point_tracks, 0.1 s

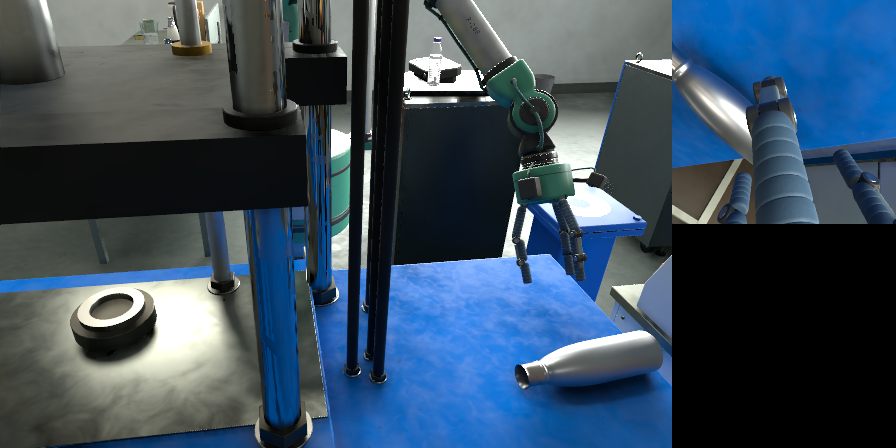R 408 93 913, 15 99 -3, -25 7 97, 93. Camera 644, 0 -87 -49
0: (546.6, 208.9, 0.917)
1: (579.8, 274.4, 0.859)
2: (537.8, 272.6, 0.968)

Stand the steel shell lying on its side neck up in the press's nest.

0: (554.6, 211.4, 0.903)
1: (588.2, 278.5, 0.845)
2: (544.8, 275.8, 0.955)
